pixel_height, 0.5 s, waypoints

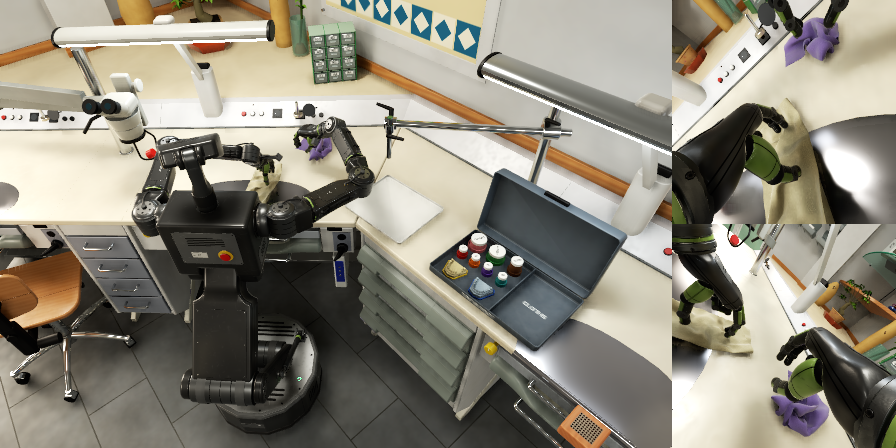R -209 1114 1551, -29 94 19, -78 -35 52, 28, tips 15 25 124, 24 68 125, 6 68 125, -10 40 66, -21 39 60. L -357 1192 1468, 1 100 1, -10 1 -100, 64, tips 15 -7 124, 24 -86 125, 7 -86 125, -10 -40 66, -22 -39 59. Base. Camera 1235, -4 71 70, 100 6 0

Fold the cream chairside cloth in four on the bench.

R302146121500500500501t500500500i500500500m500500500r500500500l500500500 L270178025499507501501t500500500i500500500m500500500r500500500l500500500 B500500500
